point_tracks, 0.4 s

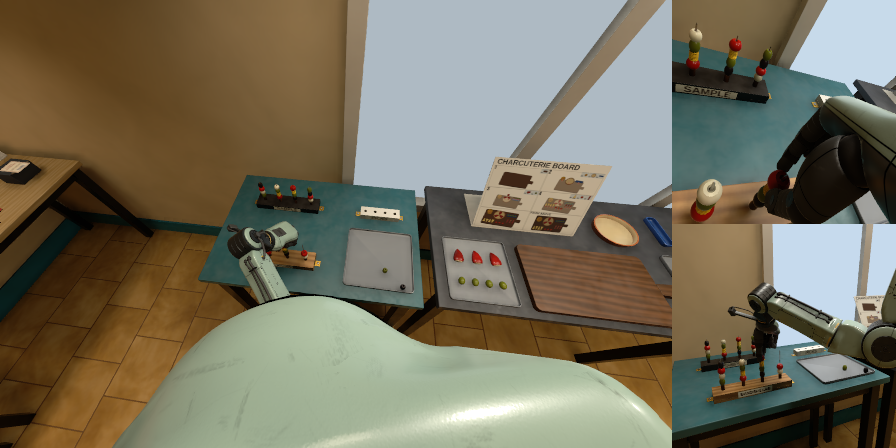R -199 75 901, -11 48 87, 67 -62 42, 12, tips 19 35 148, 21 77 150, 8 54 76, -14 51 68. Base. Camera 927, 0 -56 -83
0: (278.7, 228.1, 0.796)
1: (278.6, 245.7, 0.894)
2: (285.0, 240.2, 0.907)
3: (0.019, 0.035, 0.148)
4: (0.021, 0.077, 0.150)
5: (0.008, 0.054, 0.076)
6: (-0.014, 0.051, 0.068)
base: (0.000, 0.000, 0.000)

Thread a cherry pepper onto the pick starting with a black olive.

0: (279.2, 224.3, 0.774)
1: (278.5, 243.3, 0.870)
2: (286.2, 236.7, 0.886)
3: (0.019, 0.030, 0.148)
4: (0.020, 0.081, 0.150)
5: (0.008, 0.054, 0.078)
6: (-0.014, 0.050, 0.070)
